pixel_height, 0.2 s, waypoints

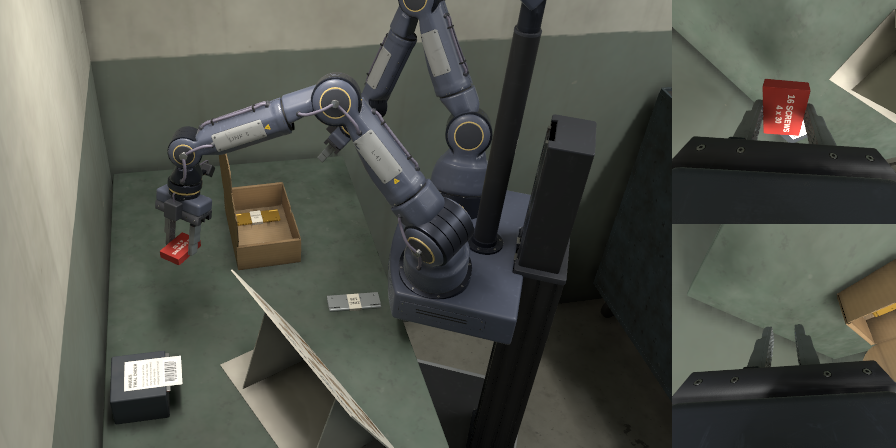R 20 1178 1760, -48 84 25, -47 0 -88, 26. L -284 1067 1233, -10 98 -18, 87 0 -49, 49. Base. Camera 1307, 3 63 78, 100 -4 0

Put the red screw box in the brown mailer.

R325153129500500500500 L225234243500521500492 B500500500
